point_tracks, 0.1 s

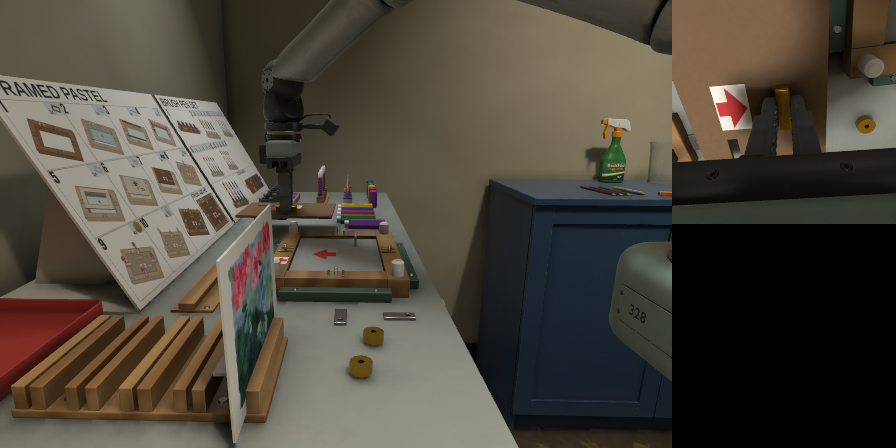R -95 -38 828, 0 97 23, -6 23 -97, 11. Base. Camera 219, 0 -97 -23
0: (283.5, 139.0, 0.800)
1: (286.7, 201.6, 0.843)
2: (283.9, 204.6, 0.813)
base: (0.000, 0.000, 0.000)

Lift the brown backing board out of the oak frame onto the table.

0: (283.0, 154.1, 0.810)
1: (285.4, 215.8, 0.848)
2: (283.9, 218.0, 0.828)
